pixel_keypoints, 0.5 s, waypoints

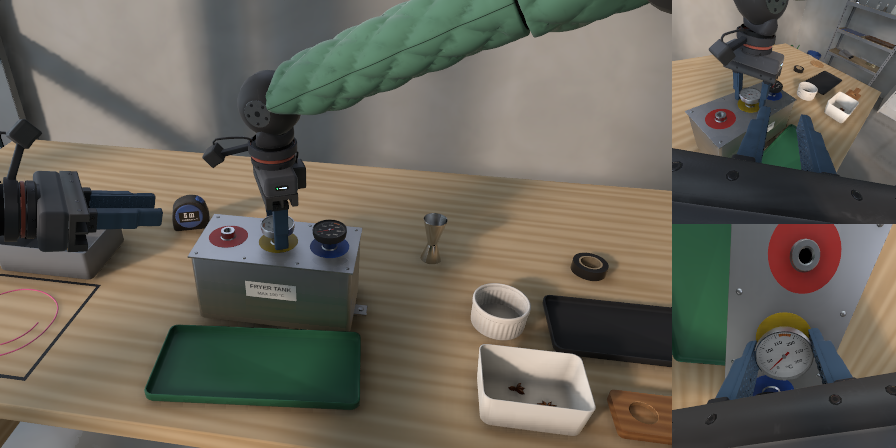R -92 10 877, -1 84 55, -28 -53 80, 52. L -229 -18 682, 85 -2 52, 46 49 -74, 30. Camera 637, 1 -84 -55

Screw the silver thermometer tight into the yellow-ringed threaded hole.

R438406500452528498431490502 L202476500317490500308462500
